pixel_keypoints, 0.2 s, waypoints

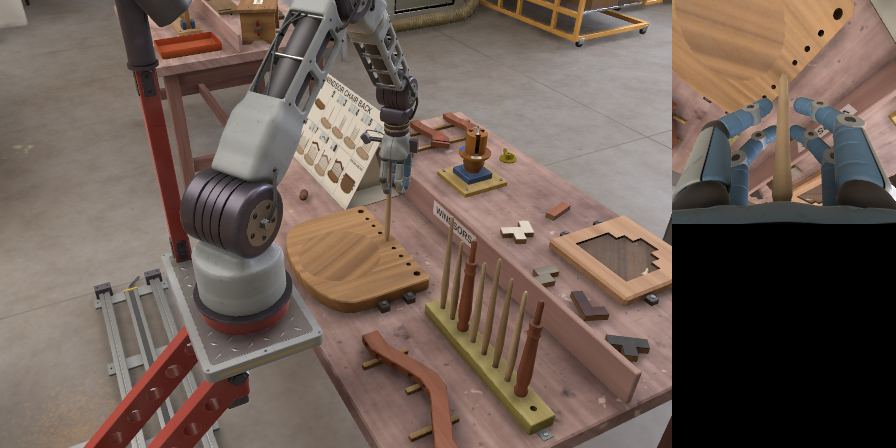R 151 -95 1528, 5 83 56, 36 -54 76, 22, tips 19 -20 146, 18 19 146, -18 13 146, -18 -12 146. Base. Camera 1012, -2 -82 -57

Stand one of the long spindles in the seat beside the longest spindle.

R559377500556449498561435502t500498501i500502501m500506500r500492500 B500500500
